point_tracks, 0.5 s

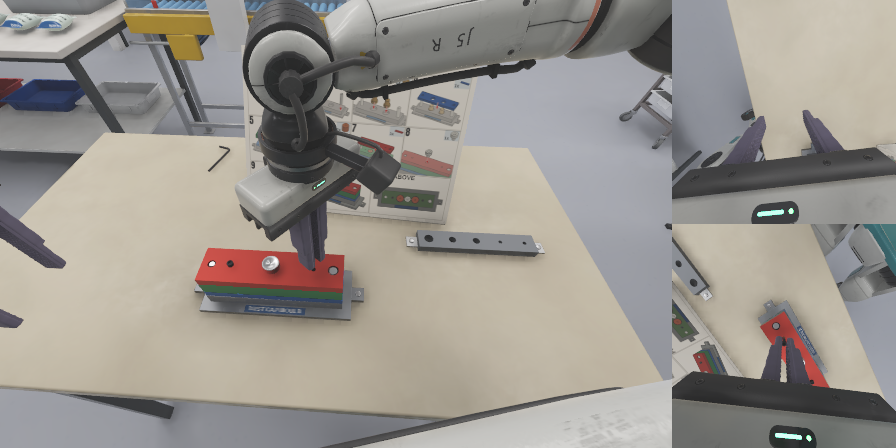R -34 44 411, 0 63 77, -69 56 -46, 9. L -389 81 367, 0 63 78, 6 -77 63, 70. Base. Camera 467, 0 -63 -77
0: (303.9, 194.1, 0.318)
1: (317.9, 248.2, 0.417)
2: (303.3, 260.6, 0.404)
10: (-77.4, 228.7, 0.274)
11: (51.6, 257.1, 0.395)
12: (-0.5, 322.2, 0.339)
base: (0.000, 0.000, 0.000)

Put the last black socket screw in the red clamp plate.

0: (305.3, 199.8, 0.326)
1: (316.8, 253.4, 0.423)
2: (306.6, 262.0, 0.414)
